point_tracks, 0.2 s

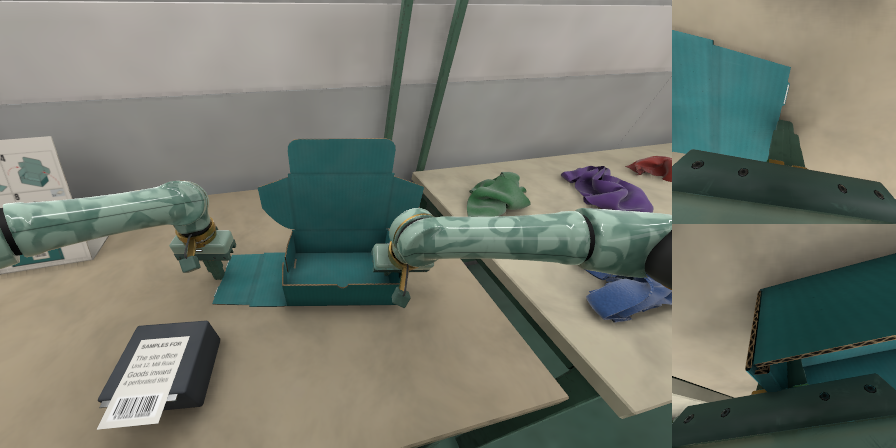R 130 109 577, -1 42 91, -100 0 -1, 9. L -279 118 583, -1 75 66, -100 0 -1, 0. Base. Head 0 41. Camera 1282, 0 -76 -65
0: (403.3, 253.6, 0.468)
1: (396.3, 269.3, 0.577)
2: (384.0, 269.4, 0.577)
10: (199.5, 236.3, 0.504)
11: (213.4, 272.5, 0.583)
12: (221.8, 272.5, 0.583)
base: (0.000, 0.000, 0.000)
head: (0.001, 0.714)

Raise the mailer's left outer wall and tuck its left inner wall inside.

0: (403.2, 255.7, 0.473)
1: (394.4, 269.8, 0.583)
2: (385.9, 269.8, 0.583)
10: (201.2, 236.2, 0.503)
11: (215.2, 272.6, 0.582)
12: (223.7, 272.6, 0.582)
head: (-0.002, 0.715)
